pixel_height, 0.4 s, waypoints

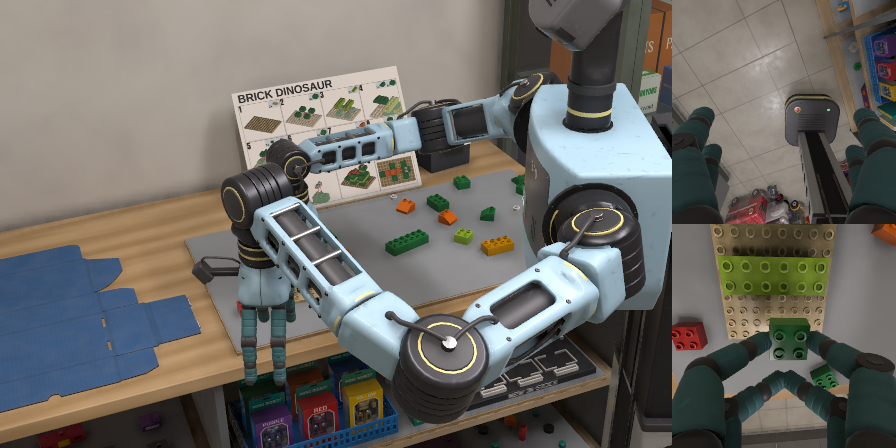R -103 919 1477, 5 100 0, 95 -5 31, 24, tips 19 -16 130, 19 24 131, -19 5 127, -19 -5 126. L -115 716 953, 0 100 0, 6 0 100, 112, tips 19 66 131, 19 -66 131, -19 -66 131, -19 66 131. Base. Camera 1012, -2 49 87, 100 4 0

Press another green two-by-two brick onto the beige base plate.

R299266087500501502485t500530483i499452468m500469474r500530475 L271341297500500500500 B500500500
